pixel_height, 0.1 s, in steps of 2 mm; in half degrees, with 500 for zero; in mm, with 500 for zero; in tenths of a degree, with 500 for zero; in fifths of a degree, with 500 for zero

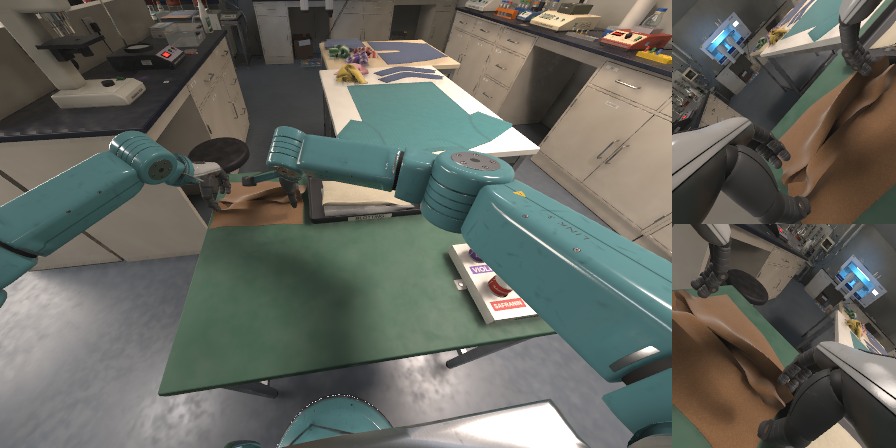R -116 414 451, 0 100 2, -18 -2 98, 50, tips 15 15 124, 21 79 126, 4 80 125. L -306 412 436, 0 100 2, -3 2 -100, 50, tips 15 -14 124, 21 -79 125, 4 -79 125. Base. Head -8 50. Camera 1262, 0 77 64, 100 0 0

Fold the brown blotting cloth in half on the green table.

R292200425497500500501t500500500i500500500m500500500 L218204426496500500501t500500500m500500500 B500500500 E499500
